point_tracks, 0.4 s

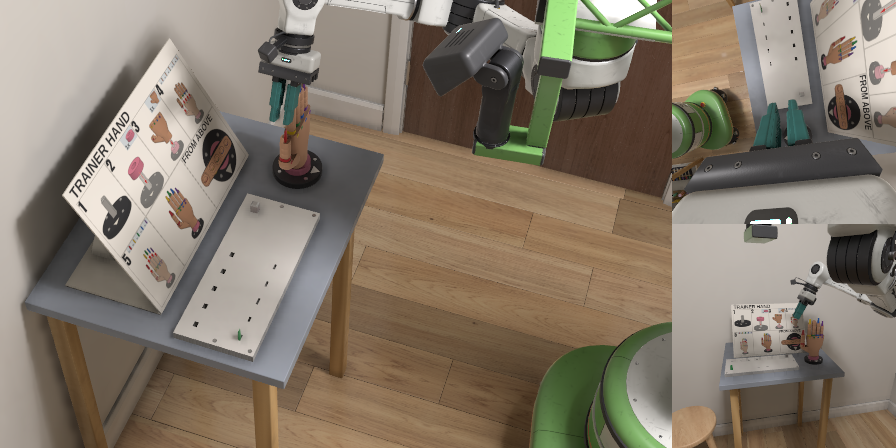R -96 -193 1985, -17 90 40, -95 -26 19, 14. Base. Camera 1641, 3 -65 -76
0: (291.0, 49.1, 1.937)
1: (290.0, 116.6, 1.982)
2: (271.8, 111.9, 1.988)
base: (0.000, 0.000, 0.000)

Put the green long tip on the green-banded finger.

0: (280.1, 100.1, 1.910)
1: (277.6, 168.6, 1.948)
2: (259.2, 163.6, 1.954)
